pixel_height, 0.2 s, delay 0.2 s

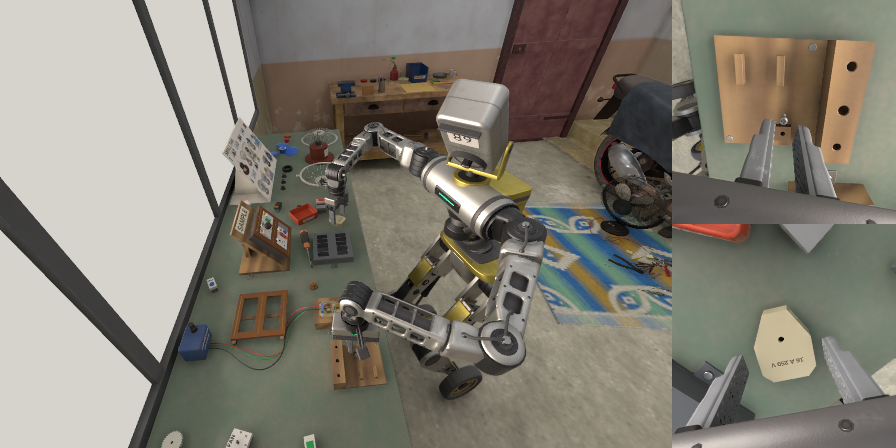R -27 775 1000, 0 100 0, 49 0 87, 68. L 19 753 408, 0 100 0, -99 0 11, 18. Base. Camera 808, -3 63 77, 100 5 0

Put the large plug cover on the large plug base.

R337218017500500500460 L355347055 B500500500
